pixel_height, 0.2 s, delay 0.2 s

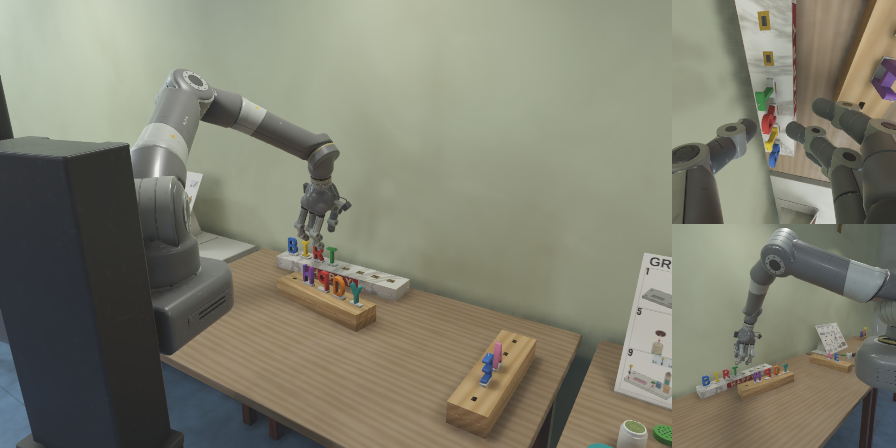R -51 511 1442, -2 95 32, -65 23 -72, 32, tips 0 -43 176, 30 39 178, 0 12 178, -30 38 178. Camera 680, -1 32 95, 100 2 0

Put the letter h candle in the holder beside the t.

R303242173501510502500t500500500i500501500m500500500r500500500
